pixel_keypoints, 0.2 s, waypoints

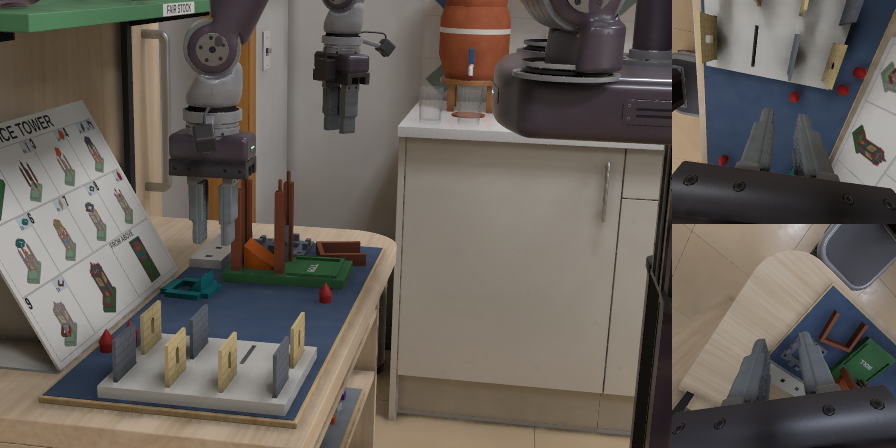R 6 -172 1727, -3 97 25, 63 21 -75, 32. L -149 10 1216, -2 97 25, -99 -6 16, 24. Base. Camera 467, 2 -97 -25

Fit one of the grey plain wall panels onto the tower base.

R505246500493348500512354500 L366412474349558474384562474 B500501500
